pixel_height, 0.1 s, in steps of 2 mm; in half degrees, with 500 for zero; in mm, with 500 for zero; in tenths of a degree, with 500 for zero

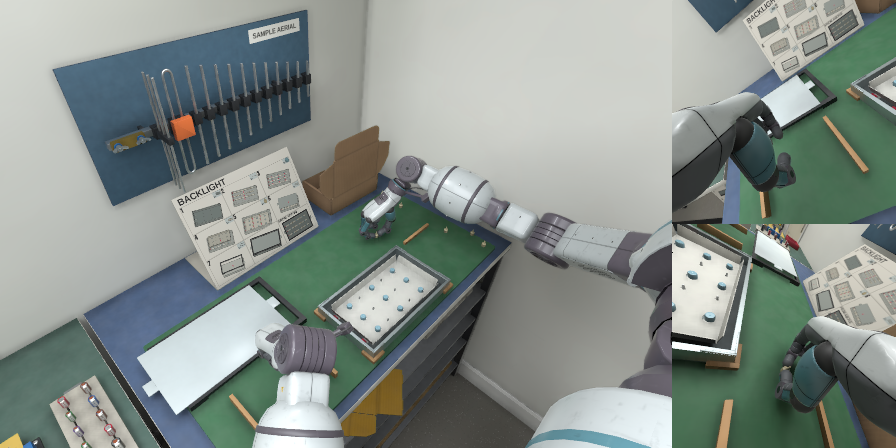R 141 917 999, 0 100 0, -93 0 -36, 0, tips 25 44 132, 27 72 135, 9 54 88. L -109 834 479, 0 100 1, 71 0 -71, 16, tips 24 -33 133, 26 -84 135, 8 -55 93. Base. Camera 1783, 1 65 76, 100 -1 0

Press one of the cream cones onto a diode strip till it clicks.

R375232445t501506497i501493497m500500496 L281366475500500500499t500500500i500500500m500500500 B500500500
